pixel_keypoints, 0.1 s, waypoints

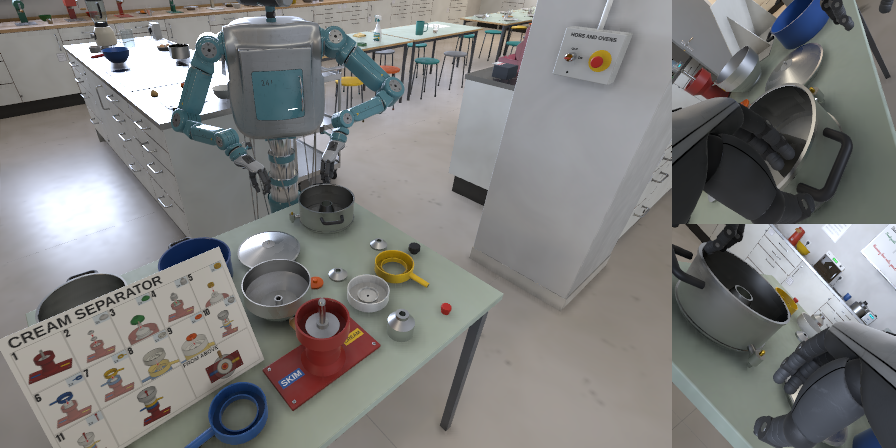R -274 -128 1441, 20 89 41, 74 14 -66, 37, tips 15 21 125, 21 73 125, 4 72 125. L -29 -180 1491, -3 86 51, 34 -48 81, 38, tips 15 -20 124, 21 -73 125, 4 -72 125. Base. Camera 824, 0 -82 -57

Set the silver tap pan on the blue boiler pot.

R429399494435445490444444497t500502499i500496500m500497500 L501385484502428481497433487t500496500i500504499m500503500 B500500500
